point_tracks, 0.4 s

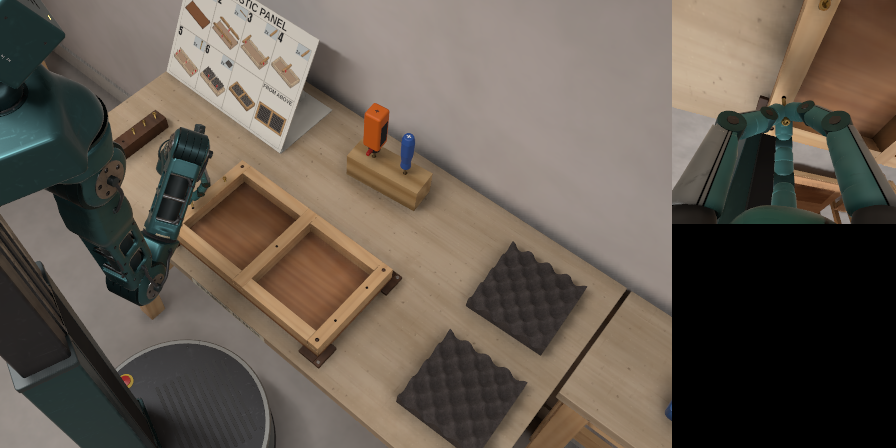R -321 -62 1543, 0 55 84, 63 65 -42, 0, tips 0 -6 152, 7 4 152, -7 4 152. Base. Camera 1351, 0 -55 -84
0: (178.6, 160.6, 1.443)
1: (186.2, 191.8, 1.547)
2: (191.1, 197.5, 1.539)
3: (0.000, -0.006, 0.152)
4: (0.007, 0.004, 0.152)
5: (-0.007, 0.004, 0.152)
base: (0.000, 0.000, 0.000)

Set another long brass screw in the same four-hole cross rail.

0: (179.1, 162.9, 1.447)
1: (186.5, 193.8, 1.552)
2: (191.5, 199.6, 1.543)
3: (0.000, 0.001, 0.148)
4: (-0.003, -0.001, 0.147)
5: (0.003, -0.001, 0.145)
